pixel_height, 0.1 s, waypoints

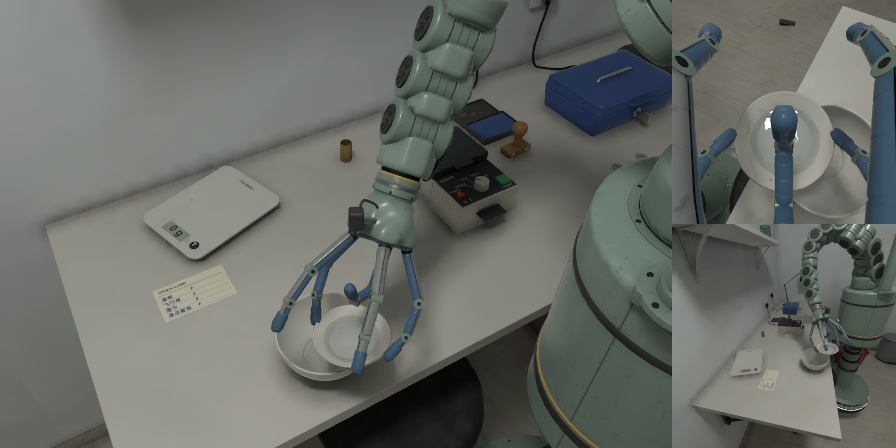R 7 674 477, -32 76 -57, -13 56 82, 120, tips 0 -100 191, 95 -31 192, 35 48 193, 23 -32 116, -57 -19 193. Camera 812, -1 70 72, 100 1 0

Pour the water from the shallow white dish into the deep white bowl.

R342335144491508495486t500500500i500500500m491488499r500500500l513504499
